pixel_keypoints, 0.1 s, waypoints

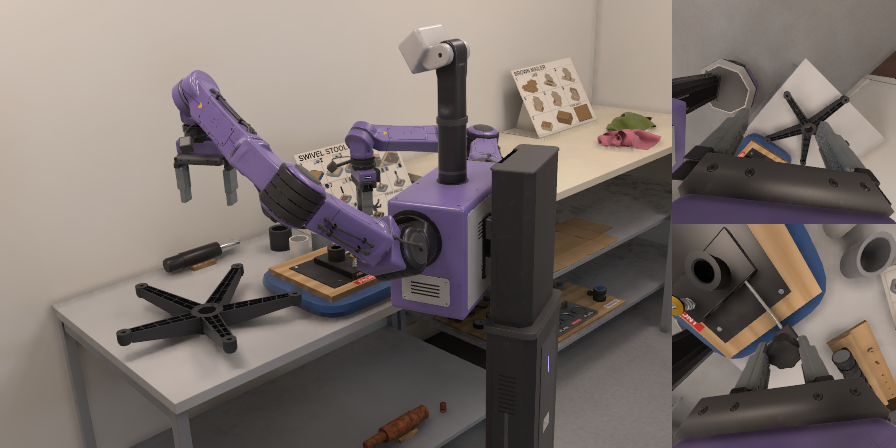R 83 -44 2204, 6 94 35, -25 -32 91, 41. L -258 -55 1559, 6 94 34, -94 -6 33, 94. Base. Camera 1600, -6 -94 -34

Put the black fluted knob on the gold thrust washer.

R520432448529498453515492445 L366372500 B500500500
